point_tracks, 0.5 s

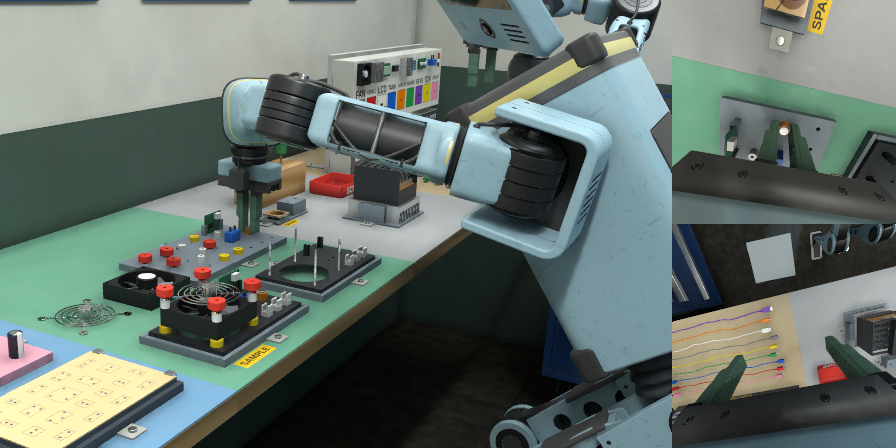R 328 -327 1853, -4 96 28, -46 23 -86, 110. L -163 2 1533, -4 96 28, 88 16 -44, 14. Base. Camera 470, 4 -96 -28
0: (484.8, 24.2, 1.819)
1: (488.6, 76.3, 1.909)
2: (470.9, 81.1, 1.797)
10: (248.8, 161.4, 1.499)
11: (255.8, 225.7, 1.525)
12: (240.4, 222.7, 1.540)
base: (0.000, 0.000, 0.000)

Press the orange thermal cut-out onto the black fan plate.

0: (484.8, 24.2, 1.819)
1: (488.5, 76.3, 1.909)
2: (470.9, 81.1, 1.797)
10: (256.5, 149.8, 1.484)
11: (260.1, 214.4, 1.513)
12: (251.0, 212.7, 1.522)
